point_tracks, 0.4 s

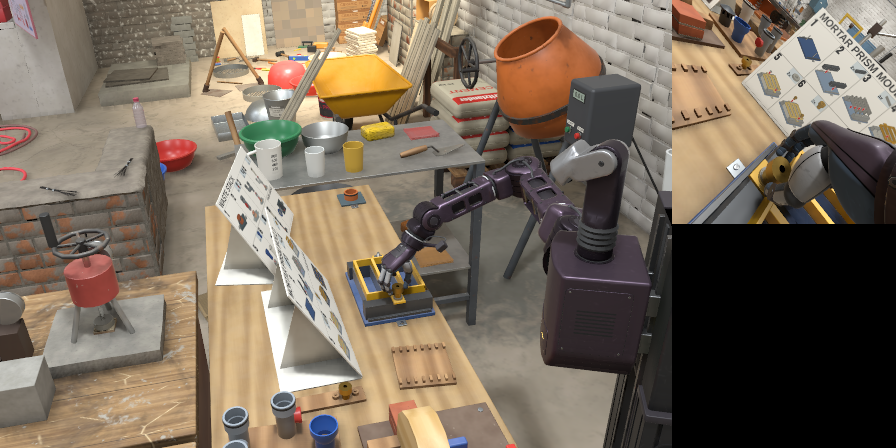R 157 163 1643, 5 88 47, -91 23 -33, 33, tips 13 16 104, 20 62 105, 5 62 105, -8 34 56, -18 32 50. Base. Camera 1031, -6 -88 -48
0: (395.7, 246.3, 1.586)
1: (405.3, 283.8, 1.652)
2: (386.9, 289.4, 1.634)
3: (0.013, 0.016, 0.104)
4: (0.020, 0.062, 0.105)
5: (0.005, 0.062, 0.105)
6: (-0.008, 0.034, 0.056)
7: (-0.018, 0.032, 0.050)
base: (0.000, 0.000, 0.000)

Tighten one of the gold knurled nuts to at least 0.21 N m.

0: (395.8, 246.3, 1.586)
1: (403.6, 284.3, 1.650)
2: (388.9, 288.8, 1.636)
3: (0.013, 0.019, 0.104)
4: (0.020, 0.055, 0.105)
5: (0.005, 0.055, 0.105)
6: (-0.008, 0.034, 0.055)
